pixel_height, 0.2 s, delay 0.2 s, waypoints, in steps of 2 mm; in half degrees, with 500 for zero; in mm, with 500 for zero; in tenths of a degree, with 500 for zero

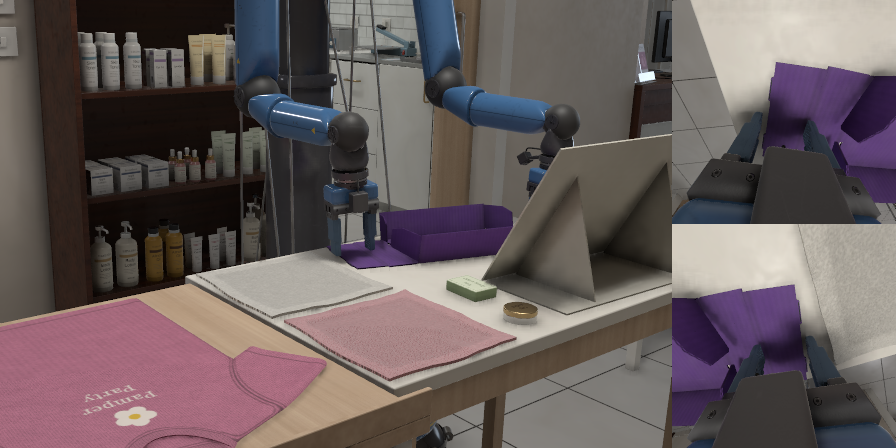R 42 470 1589, 6 100 3, -92 7 -39, 60. L 458 470 1763, -6 100 -3, -92 -7 -39, 60. Base. Camera 1272, 0 26 97, 100 -2 0

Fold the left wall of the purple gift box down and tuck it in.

R352247399500500500500 L545227399500500500500 B500500500
